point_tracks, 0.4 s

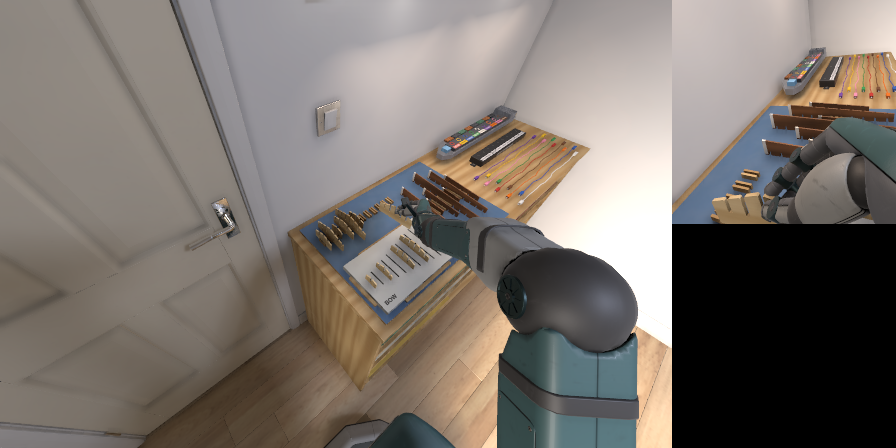R 205 -43 830, -51 1 86, 76 -47 46, 0, tips 15 40 124, 22 55 126, 4 54 126. Base. Head 52 49. Camera 1562, 0 -66 -75
0: (430.4, 206.9, 0.727)
1: (397.2, 210.9, 0.825)
2: (401.3, 208.1, 0.834)
3: (0.015, 0.040, 0.124)
4: (0.022, 0.055, 0.126)
5: (0.004, 0.054, 0.126)
base: (0.000, 0.000, 0.000)
head: (0.900, 0.849)

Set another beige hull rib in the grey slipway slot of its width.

0: (457.4, 221.1, 0.699)
1: (422.5, 225.5, 0.803)
2: (426.7, 222.5, 0.811)
3: (0.016, 0.050, 0.121)
4: (0.021, 0.050, 0.123)
5: (0.004, 0.051, 0.124)
